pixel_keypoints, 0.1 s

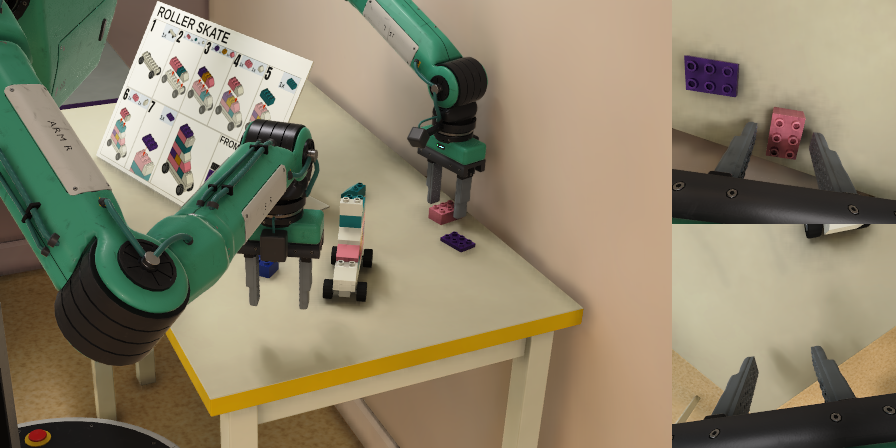R -74 95 1379, -1 88 47, 99 6 -9, 54. L 182 -35 1732, -3 88 47, -60 -39 70, 54. Base. Camera 799, 3 -88 -47

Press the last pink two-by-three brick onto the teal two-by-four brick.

R442485500 L614376503594463503624488503 B500500500
